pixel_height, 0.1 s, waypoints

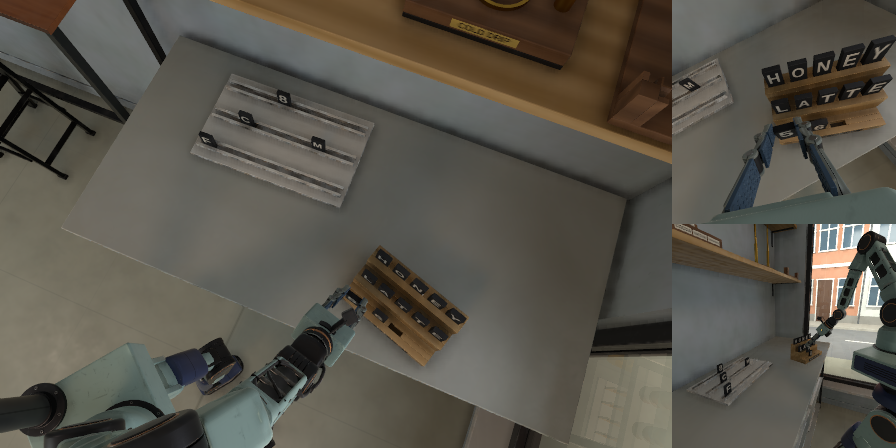R 43 992 129, 38 76 52, 80 1 -60, 35. Base. Camera 1147, 1 96 29, 100 -1 0

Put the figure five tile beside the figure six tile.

R367319149499498500491 B500500500
